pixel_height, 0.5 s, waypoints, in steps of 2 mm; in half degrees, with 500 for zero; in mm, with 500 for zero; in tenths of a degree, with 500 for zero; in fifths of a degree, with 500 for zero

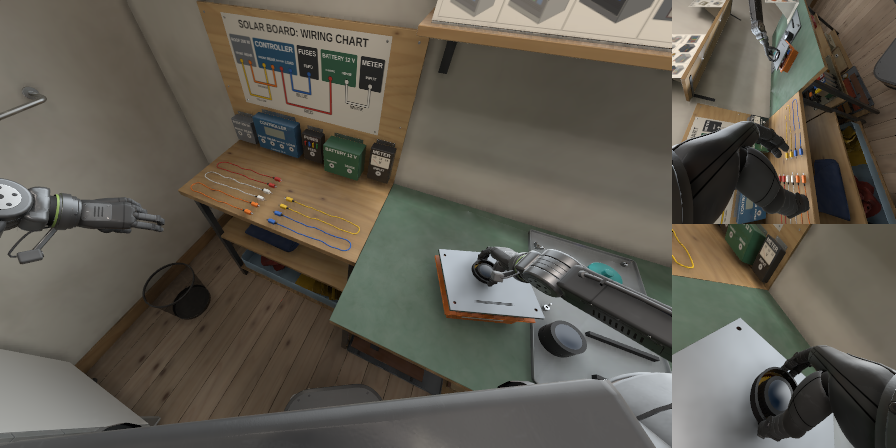R 410 604 306, 0 100 -2, 11 2 99, 62, tips 13 3 105, 20 78 106, 5 78 105, -8 36 47, -18 35 43. L -439 444 332, -7 91 42, -98 0 -17, 56, tips 13 -5 105, 20 -74 106, 5 -74 106, -8 -34 55, -18 -33 50. Base. Head -5 52. Camera 1535, 0 79 61, 100 0 0

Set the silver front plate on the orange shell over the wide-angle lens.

R485270463499499499485t503543490i497477499m500477496r500499500l500500500 L141227546500500500501t500500500i500500500m500500500r500500500l500500500 B500500500
